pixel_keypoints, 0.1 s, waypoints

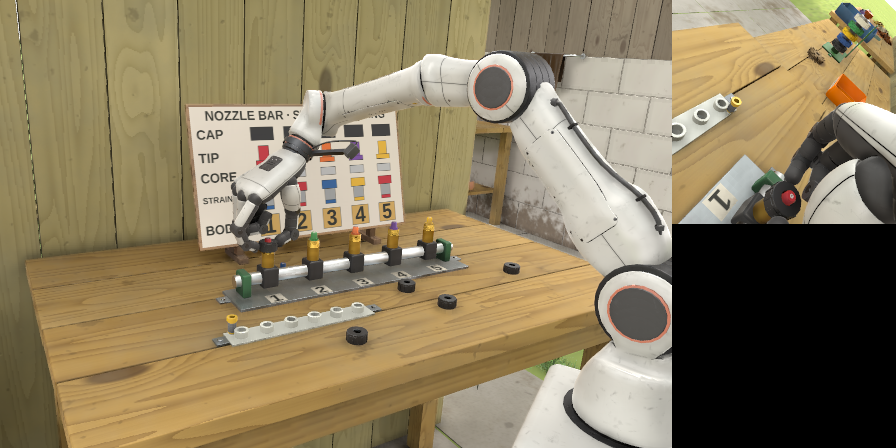R -135 50 1124, -8 95 29, -74 14 -66, 21, tips 23 36 154, 24 96 157, 9 62 105, -14 57 93, -30 56 84. Base. Camera 467, 5 -96 -29

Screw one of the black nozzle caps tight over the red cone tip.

R432447501434534500425541496t501505500i500495500m500500500r500500499l500500499 B500500500
